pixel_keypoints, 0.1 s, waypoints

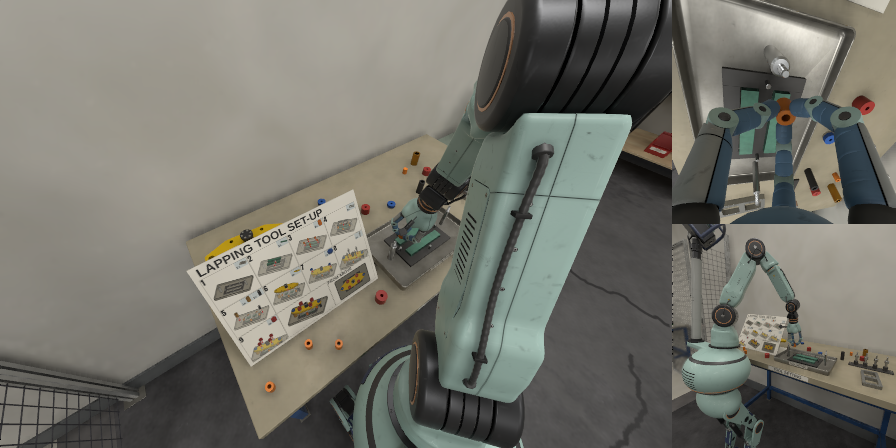R 210 26 743, -15 50 85, -28 -85 45, 14, tips 0 -13 146, 14 7 145, -14 8 145. Base. Camera 694, 0 -64 -77

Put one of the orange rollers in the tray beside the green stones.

R583496539567528538565520529t500510495i487493493m512495494 B500500500
